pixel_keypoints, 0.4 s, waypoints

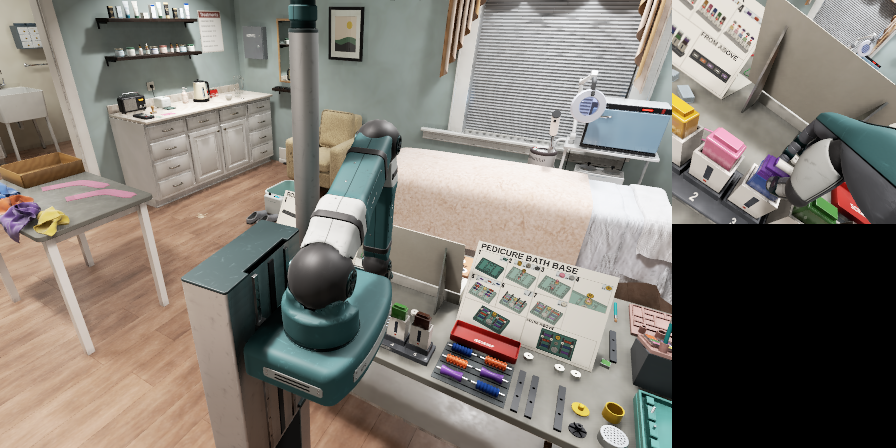R 132 228 1275, -13 83 54, 54 -40 74, 8, tips 14 31 124, 15 64 125, 7 45 63. Base. Camera 958, 1 -89 -46

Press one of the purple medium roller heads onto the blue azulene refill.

R547560499539605502542601497t502522492i504477492m500500500 B500500500
